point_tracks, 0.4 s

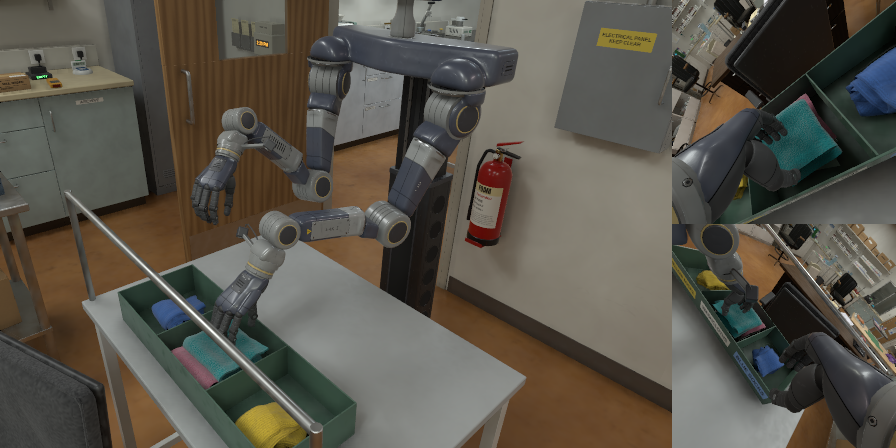R -282 -22 1211, -7 92 39, -37 34 -86, 43, tips 15 18 124, 21 76 125, 4 76 125, -12 76 121, -27 78 109. L -211 224 1062, -1 88 48, 73 -32 60, 56, tips 15 -11 124, 21 -83 125, 4 -82 125, -13 -83 121, -28 -85 109. Base. Camera 794, 4 -89 -46
0: (218.3, 166.3, 1.164)
1: (226.5, 209.7, 1.238)
2: (211.7, 218.0, 1.184)
3: (0.015, 0.018, 0.124)
4: (0.021, 0.076, 0.125)
5: (0.004, 0.076, 0.125)
6: (-0.012, 0.076, 0.121)
7: (-0.027, 0.078, 0.109)
10: (231.1, 282.1, 1.005)
11: (250.9, 320.3, 1.085)
12: (220.5, 336.3, 1.039)
13: (0.015, -0.011, 0.124)
14: (0.021, -0.083, 0.125)
15: (0.004, -0.082, 0.125)
16: (-0.013, -0.083, 0.121)
17: (-0.028, -0.085, 0.109)
base: (0.000, 0.000, 0.000)

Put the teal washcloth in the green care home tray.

0: (218.3, 166.3, 1.164)
1: (226.6, 209.6, 1.238)
2: (211.7, 218.0, 1.184)
10: (232.0, 280.1, 1.005)
11: (252.5, 318.1, 1.086)
12: (220.8, 334.8, 1.038)
13: (0.015, -0.009, 0.124)
14: (0.021, -0.085, 0.125)
15: (0.004, -0.084, 0.125)
16: (-0.013, -0.084, 0.121)
17: (-0.028, -0.086, 0.109)
